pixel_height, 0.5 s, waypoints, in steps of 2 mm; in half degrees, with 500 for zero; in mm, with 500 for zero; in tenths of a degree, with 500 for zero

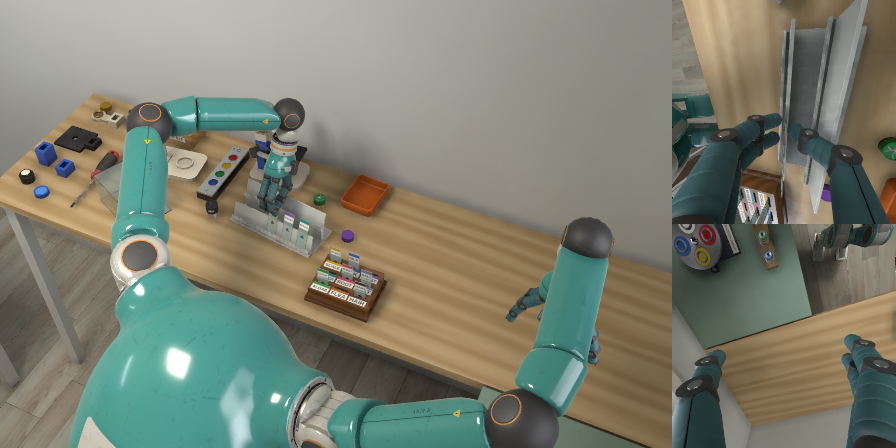R 377 1060 746, 0 100 0, -77 0 63, 126, tips 0 -75 146, 12 74 147, -12 74 147. L -135 1257 1240, -17 95 -27, 51 31 80, 7, tips 0 12 145, 12 -11 147, -12 -12 147. Base. Camera 2140, 1 73 69, 100 -1 0

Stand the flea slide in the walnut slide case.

R552332540 L273205441500500500494t500493498i500507498m500506498 B500500500
